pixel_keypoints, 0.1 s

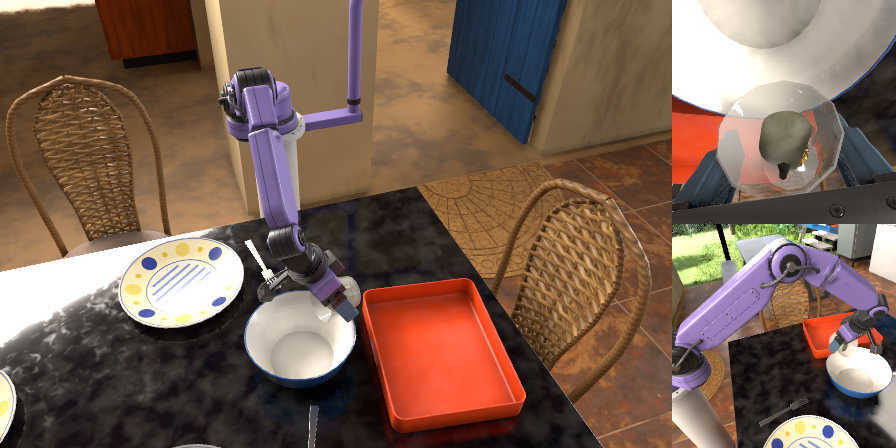R 3 140 1039, 37 52 77, -53 -56 64, 77. Camera 918, 0 -75 -66

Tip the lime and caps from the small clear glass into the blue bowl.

R465577499509635501486590496
